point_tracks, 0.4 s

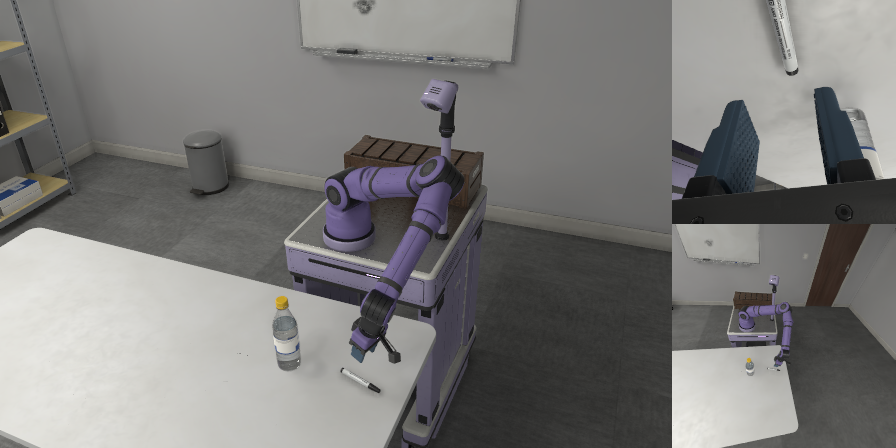R 75 347 1662, -17 72 68, -66 43 -62, 39. Camera 2128, -5 -85 -52
0: (371.5, 323.0, 1.581)
1: (369.1, 343.5, 1.681)
2: (355.5, 355.6, 1.644)

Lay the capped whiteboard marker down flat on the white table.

0: (371.7, 321.8, 1.578)
1: (369.3, 342.3, 1.678)
2: (355.7, 354.4, 1.641)
